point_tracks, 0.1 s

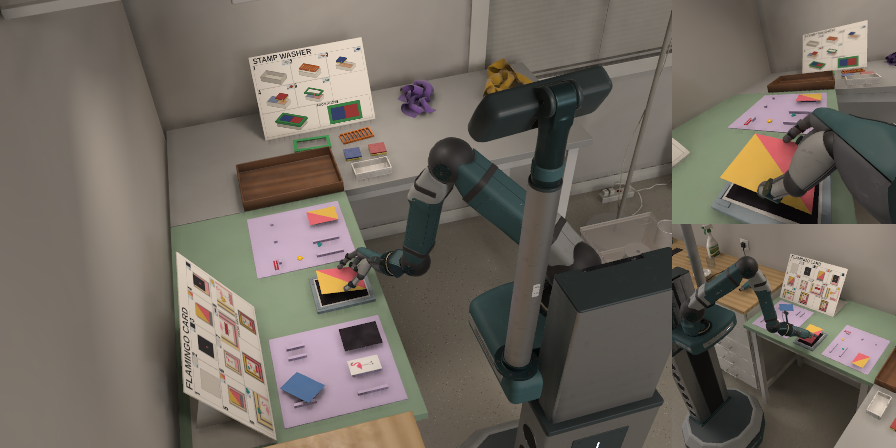R 24 144 1801, -70 62 35, -20 -64 74, 47, tips 15 5 125, 15 88 126, 6 45 63. Base. Camera 1360, -9 -74 -67
0: (375.2, 248.7, 1.759)
1: (346.4, 283.9, 1.776)
2: (341.2, 266.8, 1.825)
3: (0.015, 0.005, 0.125)
4: (0.015, 0.088, 0.126)
5: (0.006, 0.045, 0.063)
base: (0.000, 0.000, 0.000)

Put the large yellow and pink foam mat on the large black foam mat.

0: (374.7, 249.9, 1.761)
1: (345.4, 283.1, 1.784)
2: (341.4, 269.9, 1.822)
3: (0.015, 0.016, 0.125)
4: (0.015, 0.077, 0.126)
